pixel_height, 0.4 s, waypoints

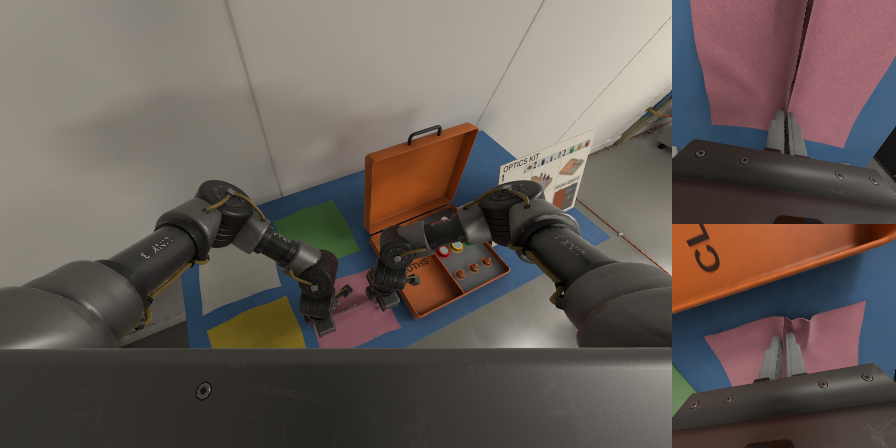R 130 788 229, 0 100 0, 36 0 -93, 8. L -40 787 163, 1 100 0, 36 -1 -93, 3. Base. Head 0 57. Camera 801, 0 84 54, 100 0 0

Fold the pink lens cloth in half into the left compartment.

R376297014500500500493 L321319014501500501498 E496499
